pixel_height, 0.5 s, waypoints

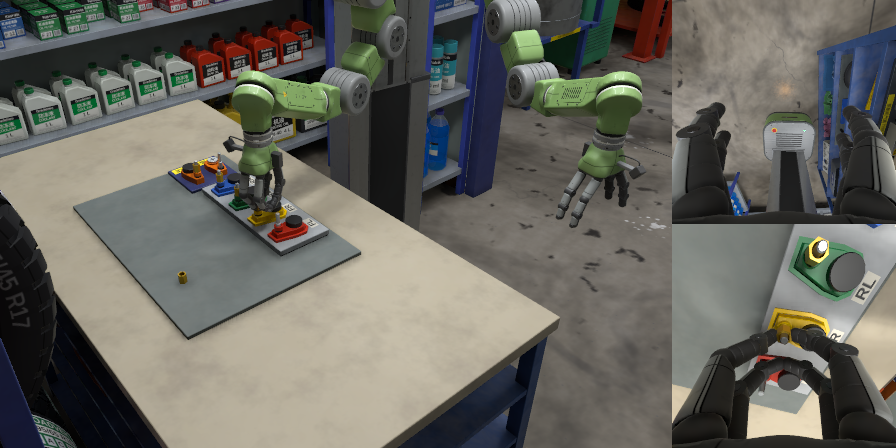R -167 750 1208, 0 100 0, 49 0 87, 10, tips 18 -12 146, 18 13 146, -18 5 143, -18 -7 143. L 533 749 1176, 0 100 0, -86 0 -51, 126, tips 18 74 147, 18 -74 147, -18 -74 147, -18 74 147. Base. Camera 826, -1 55 83, 100 1 0

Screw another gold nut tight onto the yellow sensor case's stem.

R255205074499638500490t500512495i500481492m500490495r500510495 L591206076500500500500 B500500500
